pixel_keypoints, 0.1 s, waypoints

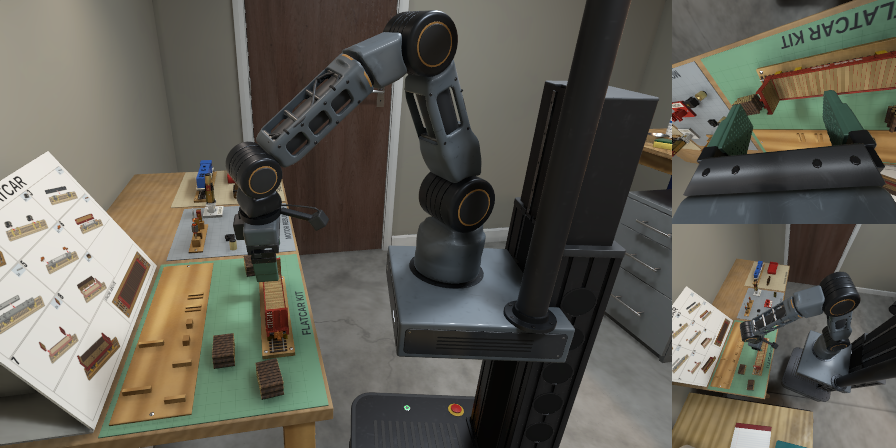R -125 60 785, 2 77 64, 8 63 -77, 83. Base. Camera 477, 1 -91 -42

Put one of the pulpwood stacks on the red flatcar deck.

R405452596436529519418551554 B500500500
